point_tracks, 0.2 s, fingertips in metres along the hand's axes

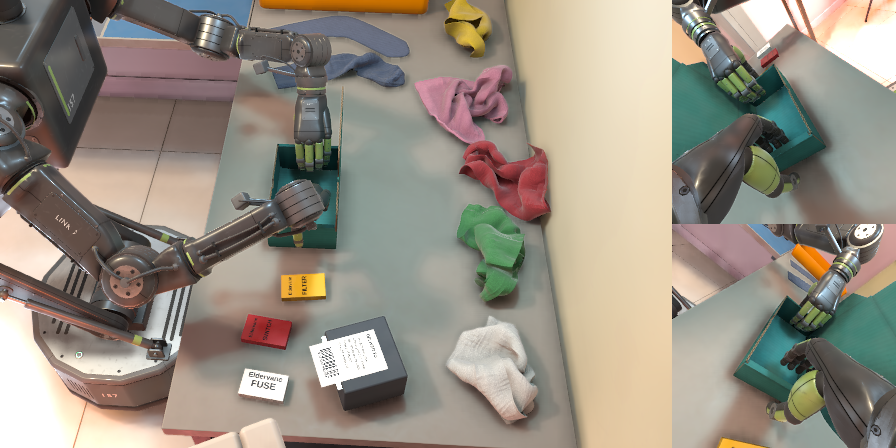R -68 4 1295, -1 61 79, 8 -79 61, 60, tips 15 9 124, 21 84 126, 4 84 125, -13 85 122, -28 87 110. L -65 -150 1434, 0 57 82, 0 -82 57, 46, tips 15 -16 124, 21 -77 125, 5 -77 125, -13 -78 121, -27 -80 110. Base. Camera 1853, 0 -61 -79
0: (297.9, 184.1, 1.200)
1: (297.8, 241.4, 1.271)
2: (302.2, 208.9, 1.320)
3 thumb: (0.015, 0.009, 0.124)
4 index: (0.021, 0.084, 0.126)
5 middle: (0.004, 0.084, 0.125)
6 ring: (-0.013, 0.085, 0.122)
7 little: (-0.028, 0.087, 0.110)
10: (302.6, 114.1, 1.335)
11: (305.0, 141.8, 1.453)
12: (304.3, 165.2, 1.416)
13 thumb: (0.015, -0.016, 0.124)
14 index: (0.021, -0.077, 0.125)
15 middle: (0.005, -0.077, 0.125)
16 ring: (-0.013, -0.078, 0.121)
17 little: (-0.027, -0.080, 0.110)
base: (0.000, 0.000, 0.000)

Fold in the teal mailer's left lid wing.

0: (296.8, 169.0, 1.181)
1: (295.5, 227.7, 1.252)
2: (302.5, 195.0, 1.301)
5 middle: (0.004, 0.085, 0.125)
7 little: (-0.028, 0.086, 0.109)
10: (302.1, 100.7, 1.313)
11: (304.8, 131.6, 1.429)
12: (303.5, 154.5, 1.389)
14 index: (0.021, -0.077, 0.126)
17 little: (-0.027, -0.080, 0.109)
